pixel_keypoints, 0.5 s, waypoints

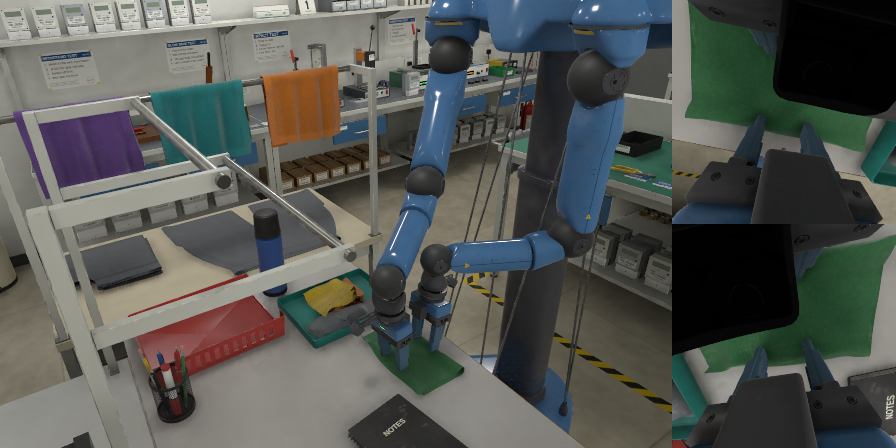R 140 320 1173, 12 86 49, 57 34 -75, 51. L 225 289 1222, -4 92 39, -57 -35 75, 51. Base. Camera 834, -5 -89 -45

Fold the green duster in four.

R553643504548690501565710506 L593610501579662498597681503 B500500500
